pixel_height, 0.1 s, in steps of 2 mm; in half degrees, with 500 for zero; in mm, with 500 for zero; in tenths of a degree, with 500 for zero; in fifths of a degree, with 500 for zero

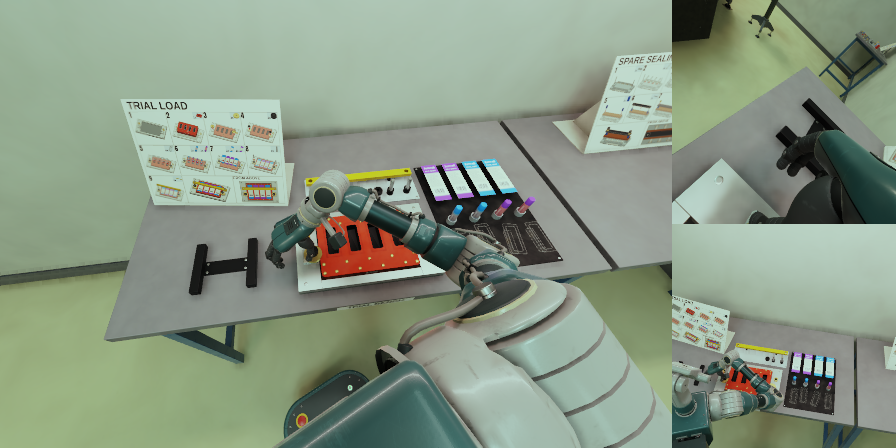R -106 599 302, 0 100 -1, -94 0 -33, 53, tips 28 14 124, 24 82 125, 7 83 125, -10 40 66, -21 39 59. Base. Head -30 56. Camera 1540, 0 83 56, 100 0 0

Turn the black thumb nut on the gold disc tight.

R295251470501499501495t487505499i500499499m500499500r500500500l500500500 B500500500 E501499
